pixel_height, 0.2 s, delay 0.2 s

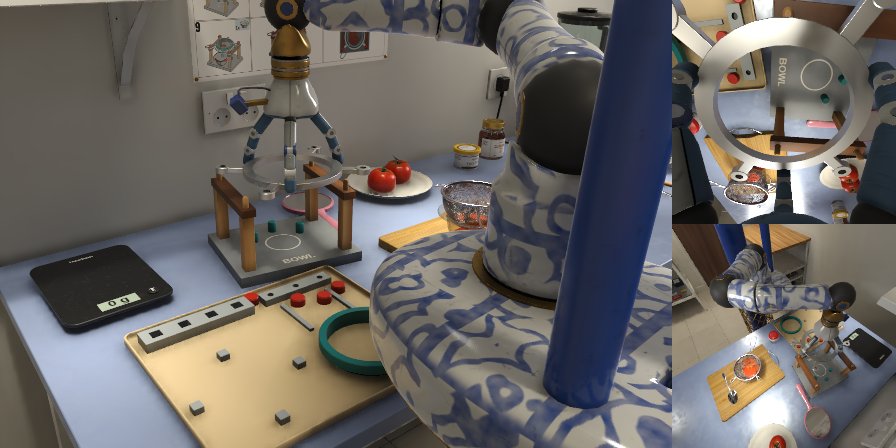R -67 338 960, 0 100 -1, -3 1 100, 142, tips 0 -87 144, 75 43 144, -77 44 143. Base. Camera 526, 1 42 91, 100 -1 0

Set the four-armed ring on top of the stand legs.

R281164172502519500500t500516505i479488507m521487508 B500500500
